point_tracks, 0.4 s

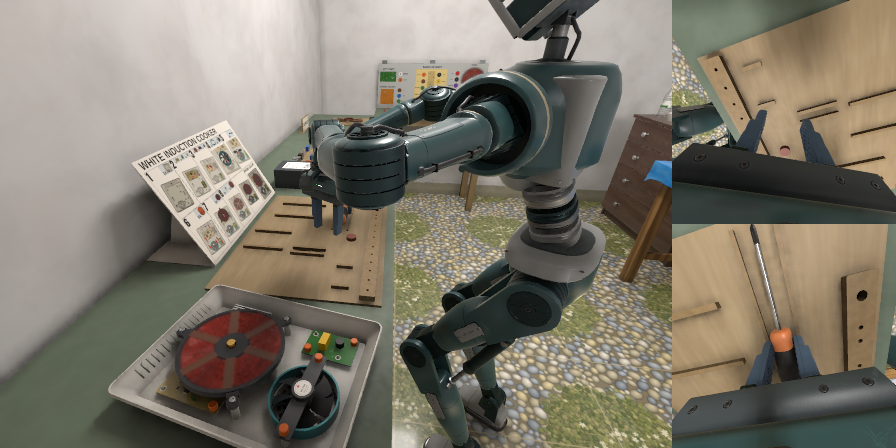R 24 -47 1065, 1 88 48, 99 7 -15, 28. L -19 4 788, 0 88 47, -77 -29 56, 48. Base. Camera 1275, -1 -88 -47
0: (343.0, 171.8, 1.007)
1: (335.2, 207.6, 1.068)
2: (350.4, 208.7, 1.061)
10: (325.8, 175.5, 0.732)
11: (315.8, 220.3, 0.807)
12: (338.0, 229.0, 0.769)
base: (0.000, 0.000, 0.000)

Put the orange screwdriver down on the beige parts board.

0: (343.0, 176.0, 1.013)
1: (337.2, 211.4, 1.074)
2: (348.4, 212.2, 1.068)
10: (325.8, 175.4, 0.732)
11: (315.9, 220.3, 0.807)
12: (338.1, 228.9, 0.769)
